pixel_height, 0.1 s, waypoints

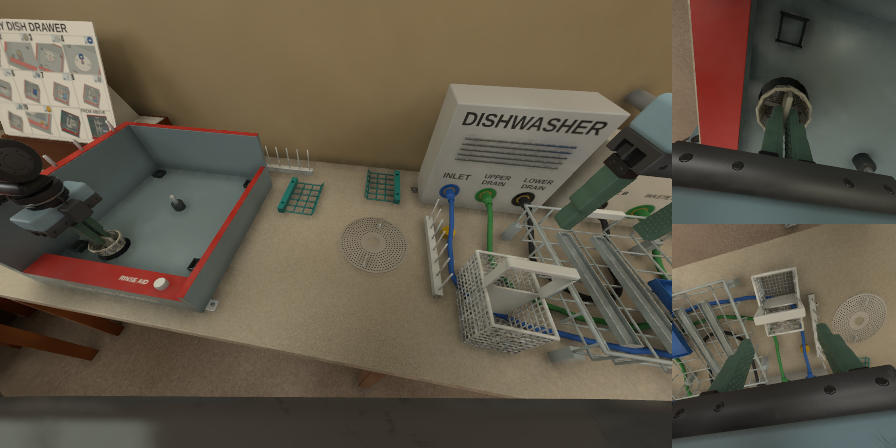R 306 189 163, -1 100 1, -98 -1 17, 74. L -547 416 312, 0 100 0, 17 0 99, 5. Base. Camera 498, 0 76 65, 100 0 0

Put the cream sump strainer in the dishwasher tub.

R611221310500500500500 L106241062500500500496 B500500500
